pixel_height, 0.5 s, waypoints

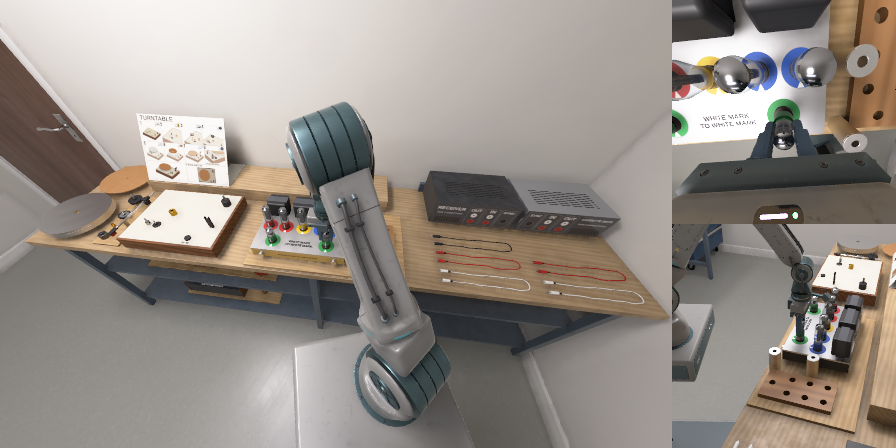R -36 635 509, 0 100 0, 99 0 -13, 27. Base. Head -10 48. Camera 758, 0 74 67, 100 0 0

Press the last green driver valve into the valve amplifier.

R325237118500500499489 B500500500
